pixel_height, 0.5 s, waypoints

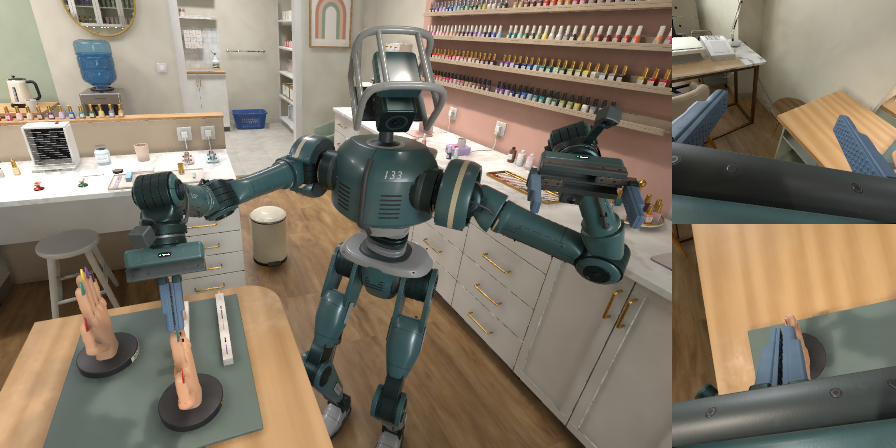R -237 414 452, 19 84 -51, -94 0 -34, 1. L 350 208 471, -36 23 -91, -93 2 37, 110. Base. Camera 652, 2 46 89, 100 -3 0

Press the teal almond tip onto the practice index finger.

R175329224500500500499 L583209444 B500500500
